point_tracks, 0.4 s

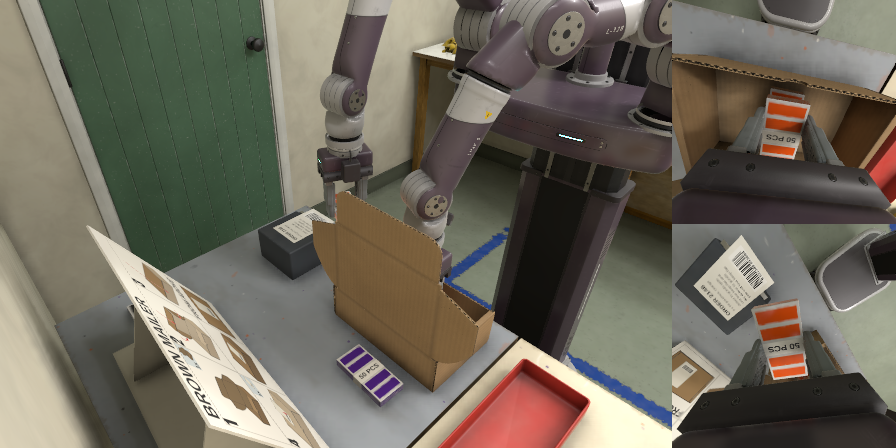R 19 -36 895, 2 82 57, 96 -18 22, 51. L 148 138 821, 4 82 57, 67 40 -63, 51. Base. Camera 643, -3 -82 -57
0: (343.7, 149.8, 0.827)
1: (327.3, 208.2, 0.888)
2: (361.4, 202.1, 0.903)
10: (420.6, 246.9, 0.753)
11: (432.0, 309.2, 0.799)
12: (401.5, 289.4, 0.843)
base: (0.000, 0.000, 0.000)

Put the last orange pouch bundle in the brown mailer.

0: (343.5, 149.8, 0.827)
1: (329.4, 207.8, 0.889)
2: (359.2, 202.4, 0.902)
10: (419.1, 260.8, 0.770)
11: (432.6, 323.3, 0.812)
12: (397.4, 299.7, 0.864)
